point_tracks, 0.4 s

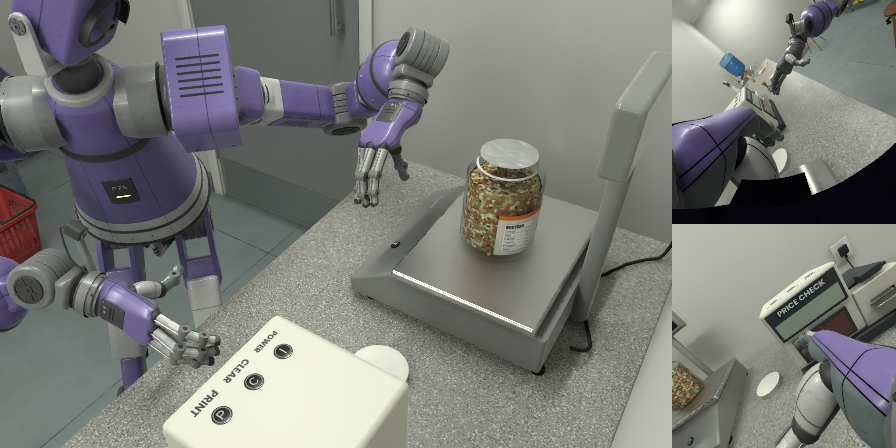R -188 113 851, 84 -3 54, 47 53 -71, 96, tips 15 -36 106, 21 130 107, 4 131 108, -13 131 104. L 78 -63 983, 10 91 40, 66 -36 66, 96, tips 16 13 123, 21 -104 125, 4 -106 125, -13 -107 121. Camera 735, -4 -79 -62
0: (115.0, 311.5, 0.786)
1: (190.8, 278.3, 0.892)
2: (216.2, 329.3, 0.810)
3: (0.015, -0.036, 0.106)
4: (0.021, 0.130, 0.107)
5: (0.004, 0.131, 0.108)
6: (-0.013, 0.131, 0.104)
10: (377.0, 112.7, 0.935)
11: (403.0, 173.7, 1.021)
12: (360.1, 196.4, 0.945)
13: (0.016, 0.013, 0.123)
14: (0.021, -0.104, 0.125)
15: (0.004, -0.106, 0.125)
16: (-0.013, -0.107, 0.121)

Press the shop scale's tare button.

done
